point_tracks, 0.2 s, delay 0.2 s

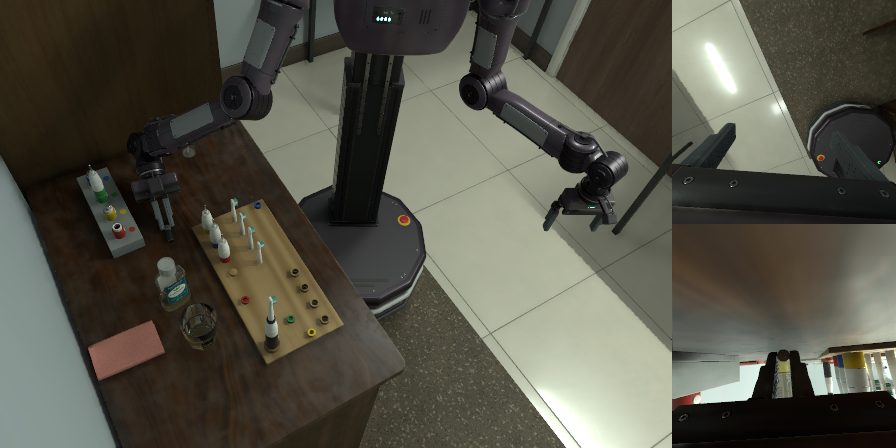R -427 0 1504, 29 96 -6, 93 -26 27, 13. L 579 4 1476, -7 59 81, -100 -1 -8, 110. Base. Camera 1256, 7 -59 -80
0: (152.5, 177.6, 1.510)
1: (158.9, 224.7, 1.499)
2: (171.9, 221.3, 1.508)
10: (589.6, 194.1, 1.379)
11: (544.0, 224.4, 1.471)
12: (594.8, 224.8, 1.481)
base: (0.000, 0.000, 0.000)

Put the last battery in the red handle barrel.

0: (148.0, 171.4, 1.481)
1: (158.7, 218.7, 1.480)
2: (166.7, 216.4, 1.486)
10: (589.6, 194.1, 1.379)
11: (544.1, 224.4, 1.471)
12: (594.9, 224.8, 1.481)
